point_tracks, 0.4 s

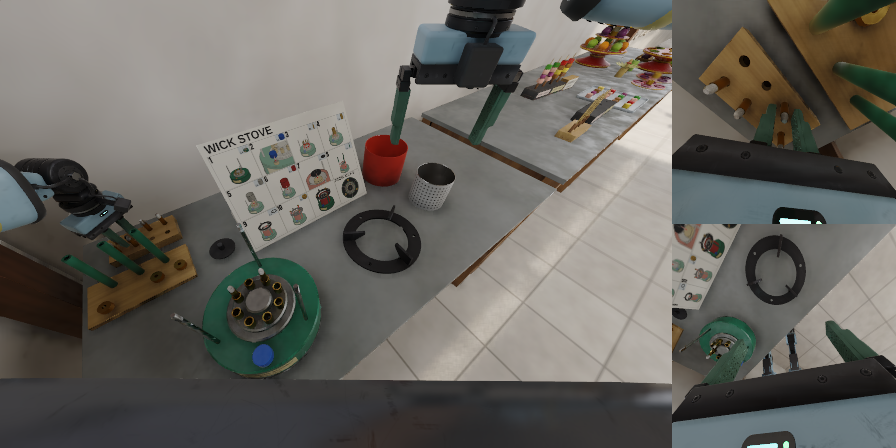R 149 -133 332, 0 64 77, 100 0 0, 110. L -558 38 602, -1 63 77, -28 74 -61, 23. Base. Camera 543, 0 -64 -77
0: (474.0, 27.3, 0.240)
1: (391.5, 133.1, 0.333)
2: (479.2, 133.5, 0.332)
10: (89.9, 206.2, 0.509)
11: (120.4, 243.5, 0.588)
12: (133.8, 231.1, 0.615)
base: (0.000, 0.000, 0.000)

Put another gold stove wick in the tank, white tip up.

0: (474.3, 27.5, 0.240)
1: (391.7, 133.3, 0.333)
2: (479.4, 133.6, 0.332)
10: (89.8, 206.2, 0.509)
11: (123.1, 241.0, 0.593)
12: (131.2, 233.5, 0.609)
